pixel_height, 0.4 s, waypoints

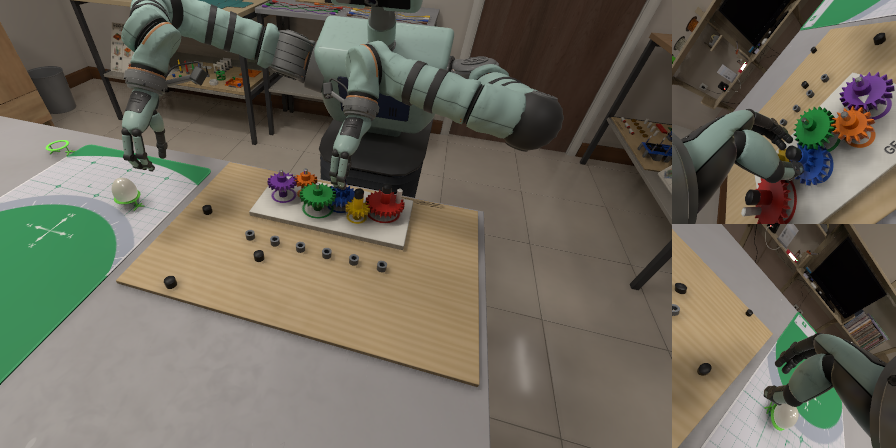R -320 356 556, 0 100 0, -29 0 -96, 28, tips 13 19 105, 20 60 105, 5 60 105. L 25 393 566, 0 100 0, 29 0 96, 28, tips 12 -19 105, 20 -60 106, 5 -60 106. Base. Camera 482, 2 67 74, 100 -3 0

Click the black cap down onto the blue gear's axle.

R153158125500500500501t500500500i500500500 L340172106500500501500t500500500i500500500m500500500 B500500500
